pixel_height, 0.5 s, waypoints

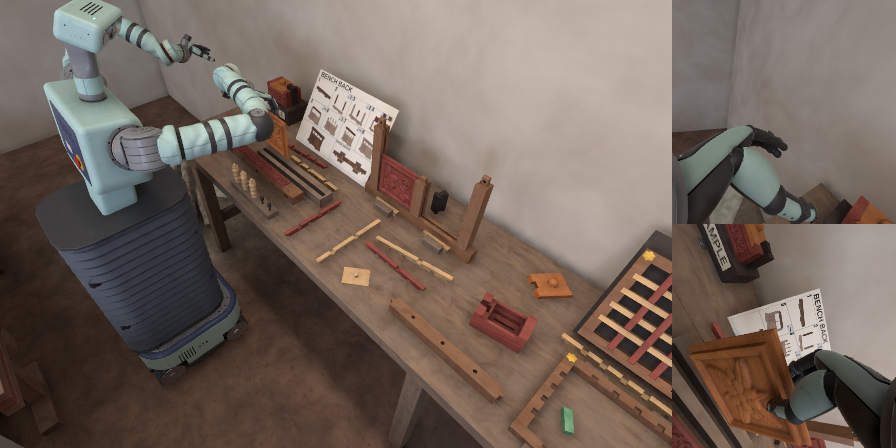R -235 783 1275, 32 88 -35, 75 -1 66, 10, tips 13 28 104, 20 51 105, 4 51 106. L -507 700 1609, 78 50 38, 44 0 -90, 70, tips 13 2 104, 20 -80 105, 6 -80 105. Base. Camera 1001, 0 72 69, 100 0 0

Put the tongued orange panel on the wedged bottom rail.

R300106321500498500490t502522491i498490497m500489495 L209054301500500500501t500500500i500500500m500499500 B500500500
